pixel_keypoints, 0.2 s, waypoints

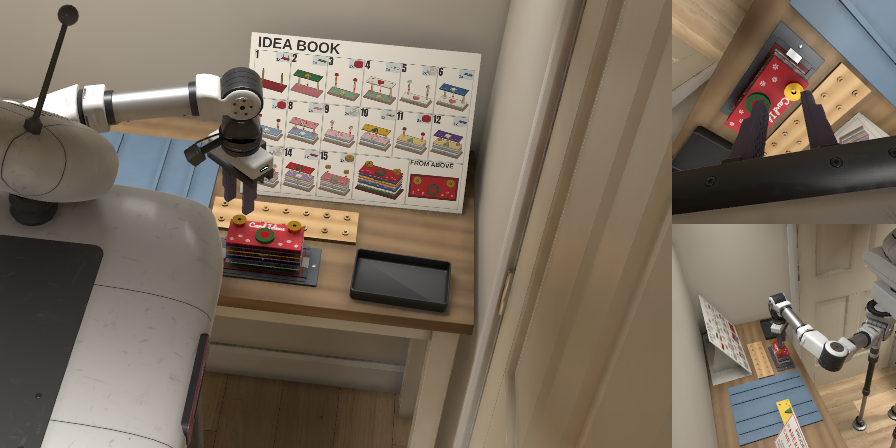R -163 -41 1892, -8 72 69, -72 -51 46, 34. Base. Camera 1434, 7 -72 -69

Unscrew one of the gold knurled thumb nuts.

R404387511414480511394455511 B500500500
